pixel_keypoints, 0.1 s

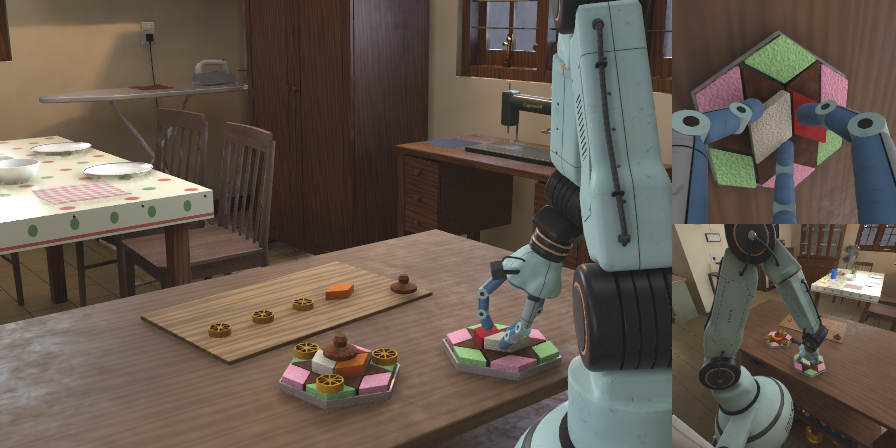R 260 167 1320, -37 84 40, -6 -45 89, 36, tips 0 -29 146, 18 11 144, -24 15 147. Base. Camera 551, -1 -97 -25

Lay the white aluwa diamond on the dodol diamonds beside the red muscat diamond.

R698567501666670506660648496t500506498i500500500m505493498
